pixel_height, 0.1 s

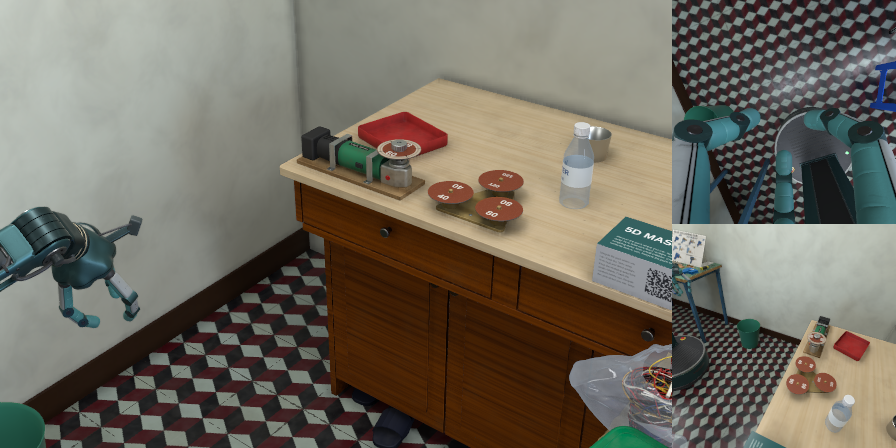R -382 852 1182, 18 96 22, 4 21 -98, 50, tips 0 -36 153, 28 16 153, -28 16 153. Base. Camera 1014, -2 51 86, 100 3 0

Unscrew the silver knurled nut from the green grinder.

R114293186507518502485t500503500i499499500m501499500
